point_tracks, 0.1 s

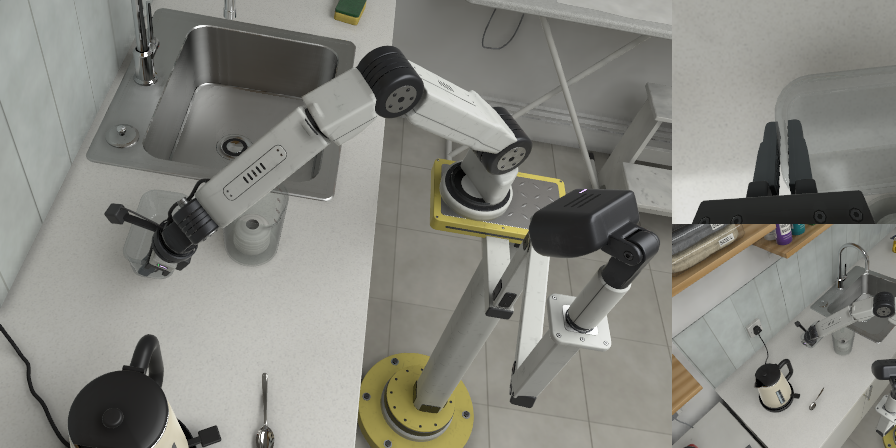R -318 70 1120, -60 40 70, 10 -82 56, 7. Camera 1941, 13 -61 -78
0: (176.8, 237.4, 1.037)
1: (144.1, 271.7, 1.113)
2: (148.1, 258.1, 1.128)

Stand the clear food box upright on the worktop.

0: (190.6, 251.5, 1.015)
1: (156.4, 284.5, 1.092)
2: (159.0, 273.8, 1.103)
